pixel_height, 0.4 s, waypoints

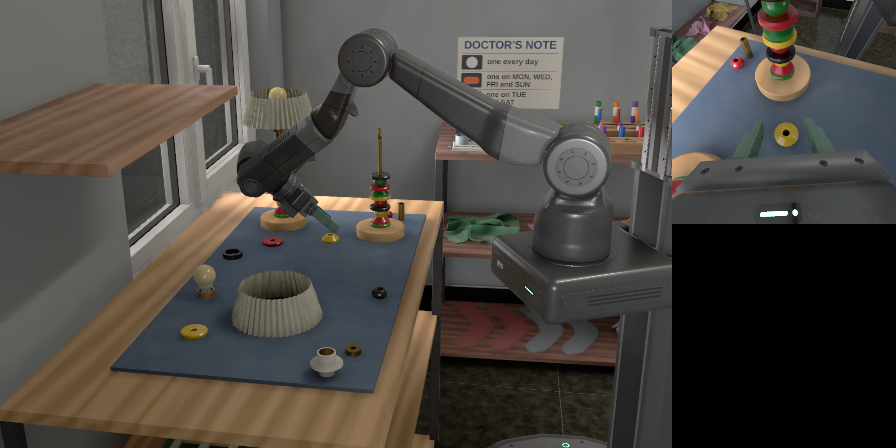R -31 645 1784, 68 70 20, 28 -1 -96, 58. Base. Camera 699, -1 34 94, 100 2 0

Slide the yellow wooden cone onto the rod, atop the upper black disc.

R329233025 B500500500
